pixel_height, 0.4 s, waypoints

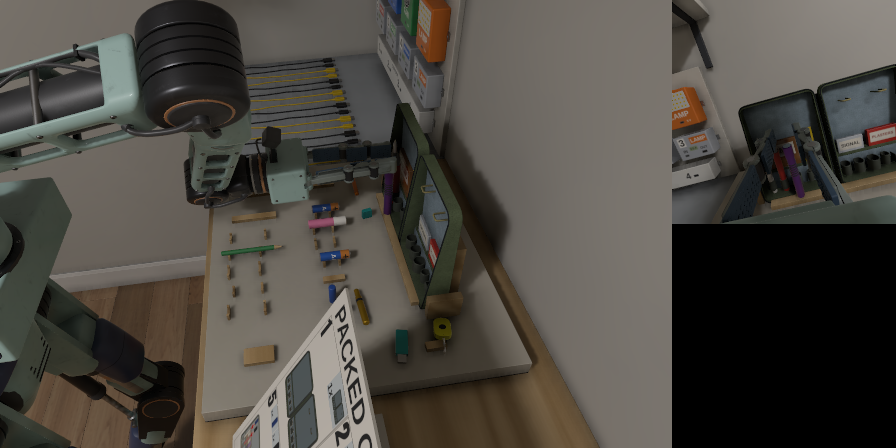R 55 463 653, 99 -2 13, 13 1 -99, 31. Base. Camera 618, -2 68 73, 100 4 0

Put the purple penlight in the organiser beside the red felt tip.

R379173124499500501500 B500500500
